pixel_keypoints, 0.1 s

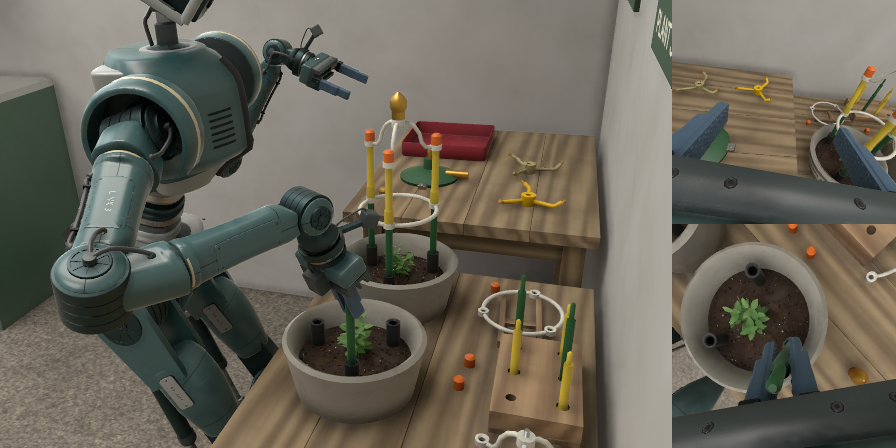R 25 132 1048, 32 72 61, 66 29 -69, 13. L 43 -329 1560, 89 43 -17, -38 48 -79, 110. Base. Camera 776, -4 -91 -42

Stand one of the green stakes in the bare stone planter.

R491562509511634504520641513 L473264500 B500500500
